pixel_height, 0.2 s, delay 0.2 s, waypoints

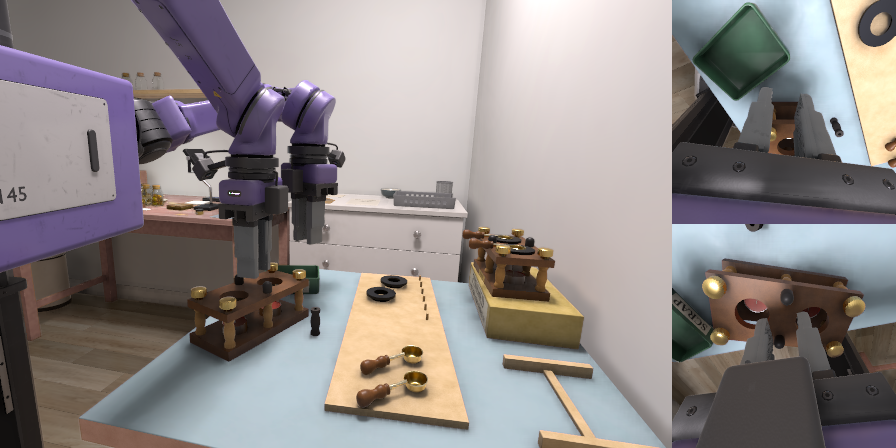R -113 163 500, 0 100 1, -26 0 -96, 27. L -46 146 623, 0 100 0, 71 0 -70, 25. Base. Camera 263, 0 20 98, 100 -2 0

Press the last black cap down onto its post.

R266281080499500499500 L306234117500500500500 B500500500
